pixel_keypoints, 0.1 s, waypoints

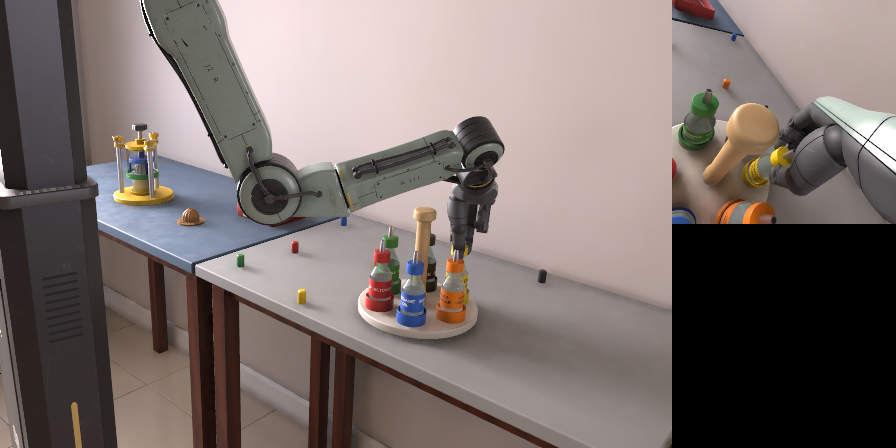R 238 47 1230, -2 94 33, 26 -31 91, 23, tips 20 33 148, 31 76 150, 7 75 149, -14 52 67. Base. Camera 561, 4 -95 -32

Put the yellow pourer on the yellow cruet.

R627442499621537501623527497t499501500i500500500m500500500r501500499 B500500500
